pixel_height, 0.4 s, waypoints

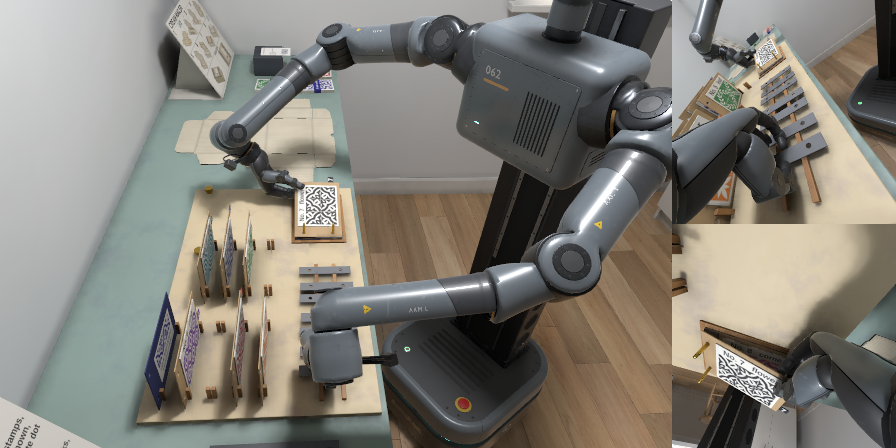R -71 749 1014, 97 13 -19, -9 98 19, 2, tips 17 37 123, 24 57 125, 6 56 124, -13 41 57. L 9 792 514, 0 100 0, 25 0 -97, 7, tips 17 -29 108, 25 -61 109, 6 -44 66, -13 -40 58. Base. Camera 814, 2 65 76, 100 -3 0

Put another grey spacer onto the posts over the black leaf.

R298180068500500500511t500495500i500505500m500507500r500499505 L326357054500500500493t501495498i500505498m500499497r500499499 B500500500
